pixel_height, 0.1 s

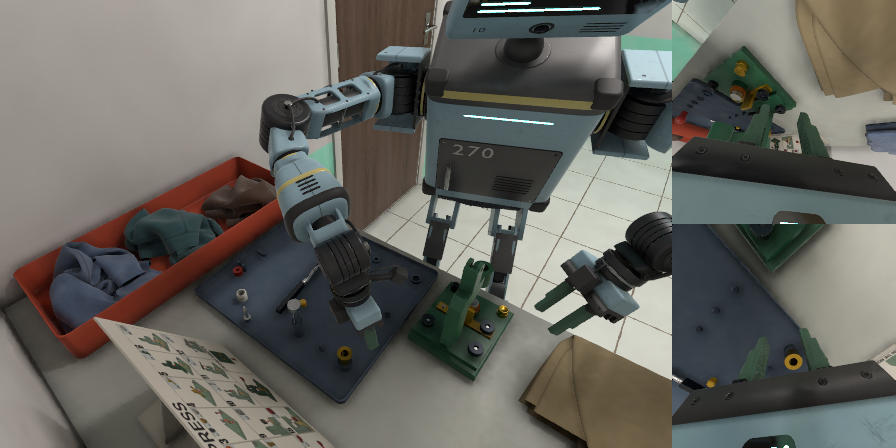R 27 621 417, 18 98 0, 39 -7 -92, 44. L 360 577 409, -57 82 -4, 7 0 -100, 40. Base. Camera 701, -3 64 77, 100 5 0

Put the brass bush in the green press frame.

R351338081499478513500 L549316124 B500500500
